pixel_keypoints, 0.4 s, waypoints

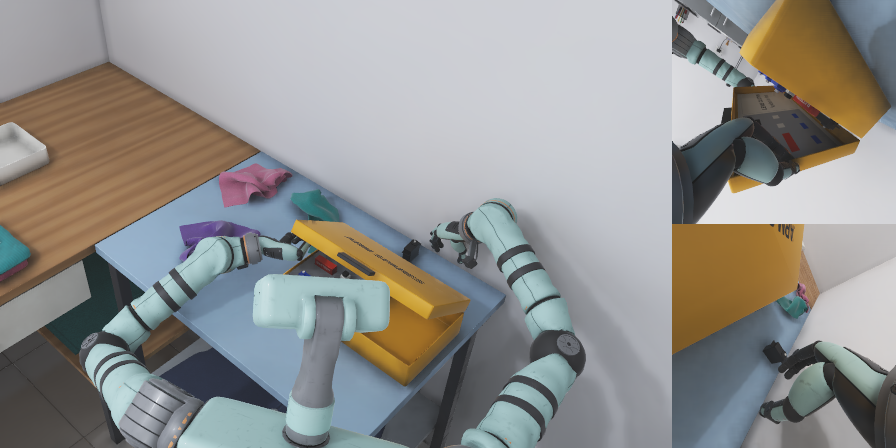R 246 63 1527, 14 60 79, -74 -47 48, 44, tips 12 11 105, 18 68 106, 4 68 106. L -52 14 1473, 65 -58 49, -76 -46 47, 0, tips 14 -32 104, 14 -41 105, 5 -38 53. Base. Camera 1910, 6 -76 -65

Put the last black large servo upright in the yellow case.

R574468539588525539562505537t500500500i500500500m500500500 L434561499469504501479513499t501482492i504519490m500500500 B500500500
